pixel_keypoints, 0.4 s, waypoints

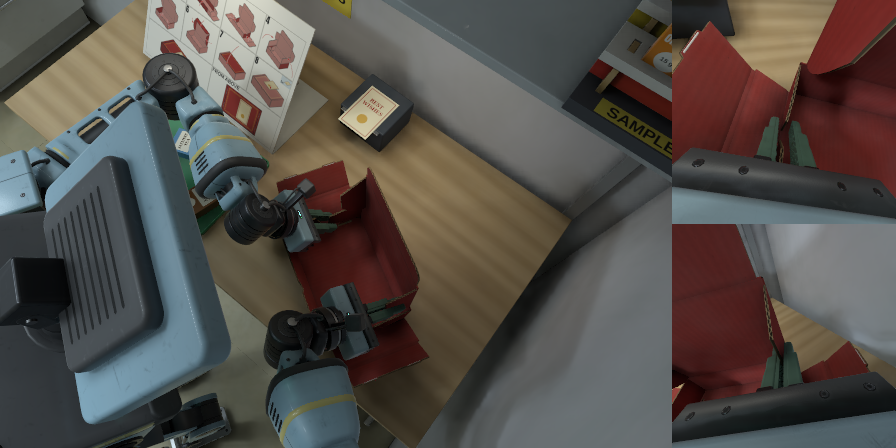R 103 142 883, 85 -18 50, 37 87 -32, 2. L -17 -3 1046, 63 2 78, 37 87 -33, 16. Base. Camera 1003, 3 -37 -93

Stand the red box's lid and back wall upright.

R496653508553615501557629503 L458493514501506512495484512
